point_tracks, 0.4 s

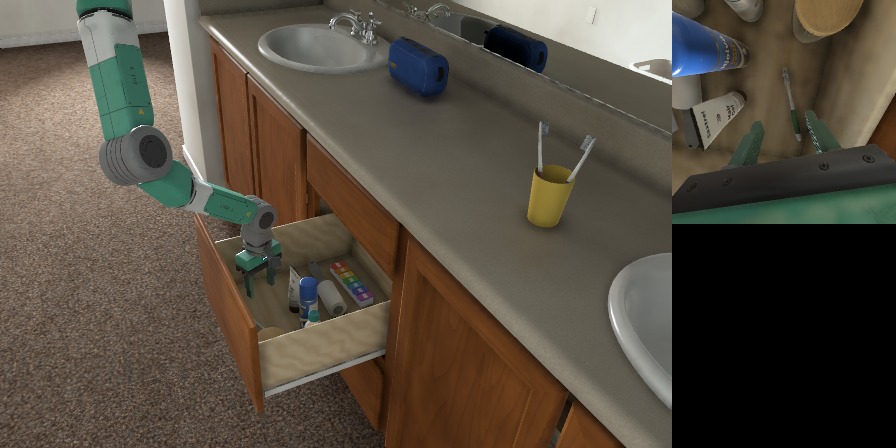R -194 161 1447, -3 82 56, -67 40 -62, 58. Base. Camera 1085, 2 -83 -56
0: (257.4, 248.2, 1.380)
1: (271.0, 278.5, 1.472)
2: (248.0, 292.8, 1.423)
base: (0.000, 0.000, 0.000)

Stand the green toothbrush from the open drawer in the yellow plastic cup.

0: (258.9, 270.0, 1.418)
1: (272.2, 298.2, 1.510)
2: (249.9, 312.8, 1.462)
